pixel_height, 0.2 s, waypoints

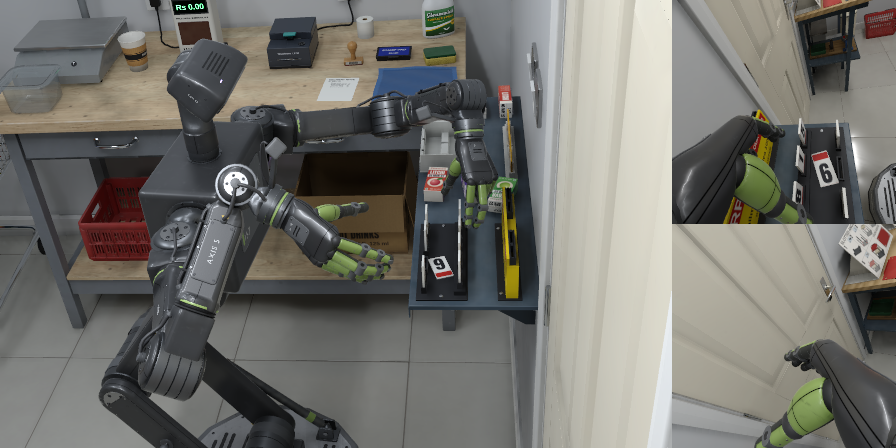R -24 827 1122, 87 38 33, 25 23 -94, 96, tips 15 -12 123, 21 106 124, 4 106 125, -13 107 122, -28 104 102. L 147 1049 1496, -28 96 -3, -36 -7 93, 96, tips 15 13 123, 23 -104 125, 6 -106 125, -10 -40 66, -22 -39 59. Base. Camera 1188, -6 58 81, 100 10 0

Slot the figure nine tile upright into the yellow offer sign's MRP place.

R372233361500500500500 L452208138498518498500t500500500i500498500m500499500r500500500l500500500 B500500500
